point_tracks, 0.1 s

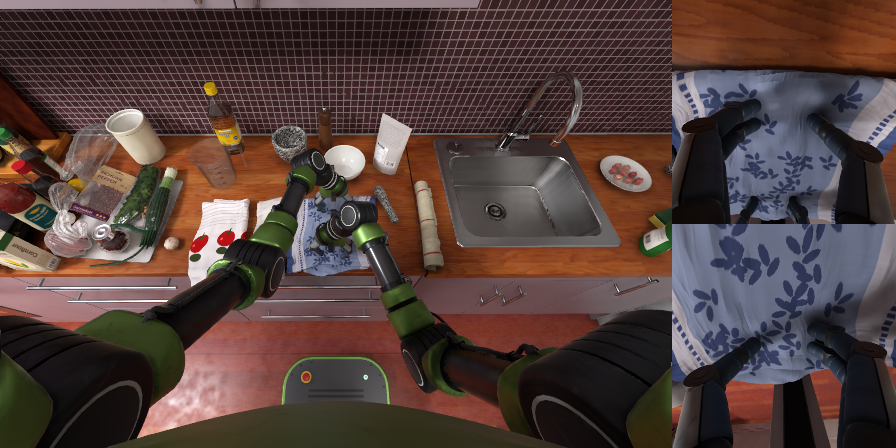R -12 90 911, 1 49 87, 100 -1 -1, 50, tips 0 -34 145, 12 33 147, -12 33 147. L -10 -58 996, -2 46 89, 100 1 2, 50, tips 0 34 146, 12 -33 147, -12 -33 146. Base. Head 0 60. Camera 1736, 0 -50 -87
0: (330.0, 234.0, 0.807)
1: (319.9, 251.6, 0.912)
2: (342.4, 251.5, 0.911)
3: (0.000, -0.034, 0.145)
4: (0.012, 0.033, 0.147)
5: (-0.012, 0.033, 0.147)
10: (332.7, 185.8, 0.889)
11: (342.4, 206.0, 0.996)
12: (322.0, 205.8, 0.995)
13: (0.000, 0.034, 0.146)
14: (0.012, -0.033, 0.147)
15: (-0.012, -0.033, 0.146)
base: (0.000, 0.000, 0.000)
head: (-0.001, 1.050)

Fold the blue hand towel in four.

0: (330.2, 234.5, 0.809)
1: (321.6, 252.1, 0.914)
2: (341.0, 252.0, 0.913)
3: (0.000, -0.029, 0.145)
4: (0.012, 0.028, 0.147)
5: (-0.012, 0.027, 0.147)
10: (332.6, 186.6, 0.892)
11: (340.8, 206.8, 0.999)
12: (323.1, 206.7, 0.997)
13: (0.000, 0.029, 0.146)
14: (0.012, -0.028, 0.147)
15: (-0.012, -0.028, 0.146)
head: (0.001, 1.049)
